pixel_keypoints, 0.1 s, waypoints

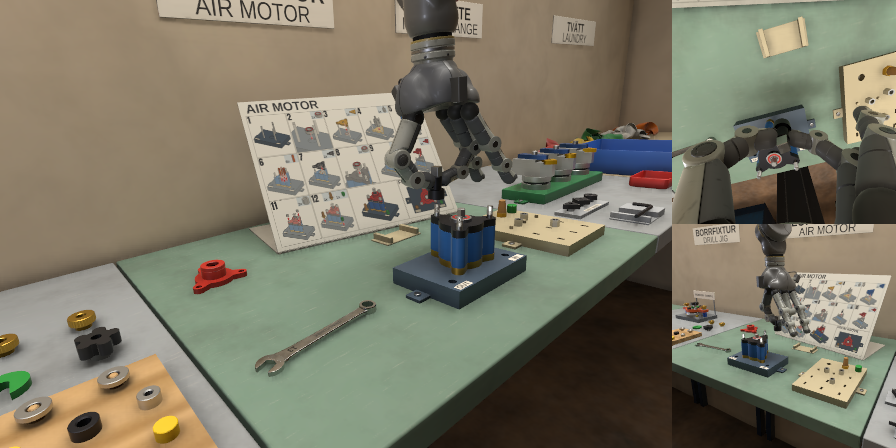R 155 -60 617, 11 95 30, 93 -21 31, 10, tips 0 -19 157, 30 99 175, 0 14 159, -30 108 170. Base. Camera 250, -7 -96 -28

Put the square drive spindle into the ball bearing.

R616299421613434427624430423t500510495i500500500m500485492r500501500
